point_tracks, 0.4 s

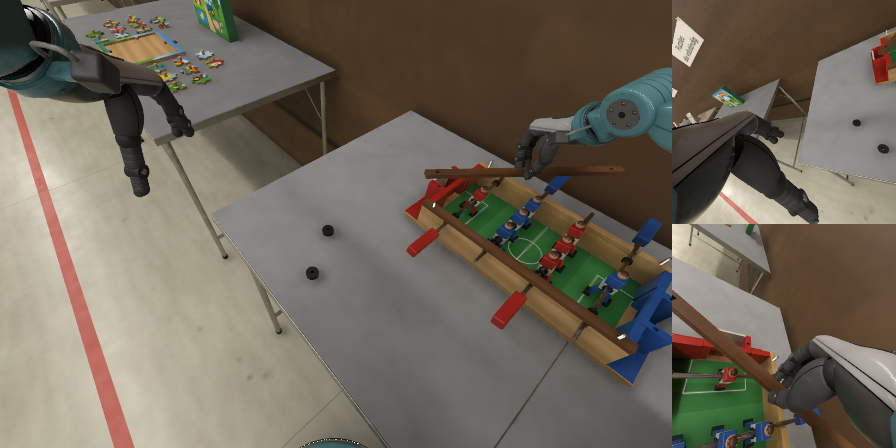R 382 -112 606, 0 63 77, -2 -77 63, 13, tips 15 32 125, 22 60 126, 4 61 126. L -214 -87 375, 0 65 76, -8 75 -65, 96, tips 15 12 123, 21 -106 124, 4 -106 125. Base. Camera 554, 0 -63 -77
0: (559.4, 112.2, 0.513)
1: (528.6, 172.6, 0.595)
2: (521.7, 161.8, 0.616)
3: (0.015, 0.032, 0.125)
4: (0.022, 0.060, 0.126)
5: (0.004, 0.061, 0.126)
10: (108.3, 47.8, 0.285)
11: (139.5, 184.4, 0.338)
12: (182.1, 127.6, 0.413)
13: (0.015, 0.012, 0.123)
14: (0.021, -0.106, 0.124)
15: (0.004, -0.106, 0.125)
base: (0.000, 0.000, 0.000)

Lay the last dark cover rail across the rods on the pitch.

0: (558.8, 111.8, 0.512)
1: (526.8, 170.1, 0.599)
2: (522.6, 163.6, 0.611)
3: (0.017, 0.047, 0.121)
4: (0.021, 0.050, 0.122)
5: (0.004, 0.057, 0.124)
10: (106.9, 48.1, 0.285)
11: (138.6, 184.6, 0.338)
12: (181.3, 127.7, 0.413)
base: (-0.038, -0.056, -0.051)
